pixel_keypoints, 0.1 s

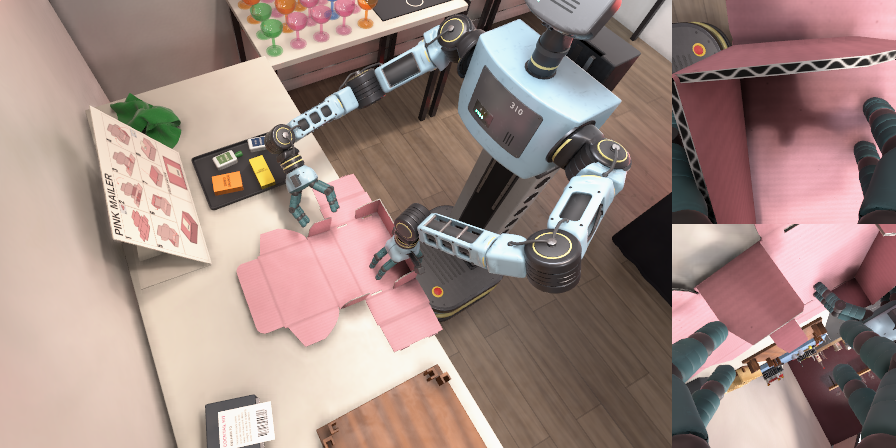R -45 -28 1125, 46 87 16, 87 -41 -28, 77, tips 19 -47 131, 19 47 131, -19 46 131, -19 -47 131. L 167 107 1155, -5 51 86, -91 33 -25, 111, tips 18 63 132, 19 -64 131, -19 -64 131, -19 64 131. Base. Camera 1886, 2 -49 -87

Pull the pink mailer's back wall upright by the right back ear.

R461440519469506521496486517t500500500i500500500m500499500r500500500 L566529504541568508577546501t499494502i500500500m500499500r500493502 B500500500
